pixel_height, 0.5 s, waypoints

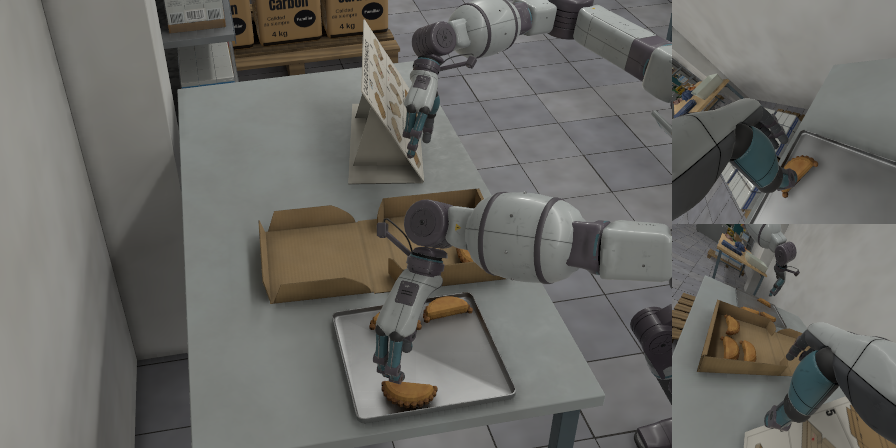R 151 1052 1724, -9 97 -21, -38 -22 -90, 67, tips 21 -1 153, 22 118 154, 9 54 93. L 62 1092 1060, 1 100 0, 44 0 90, 50, tips 21 -23 153, 30 -93 155, 6 -93 155. Base. Camera 1195, -3 60 80, 100 5 0

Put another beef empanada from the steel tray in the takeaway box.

R418142143500500500501t501499500i500500500m500500500 L396308047493469504494t500497500i500502500m500503500 B500500500
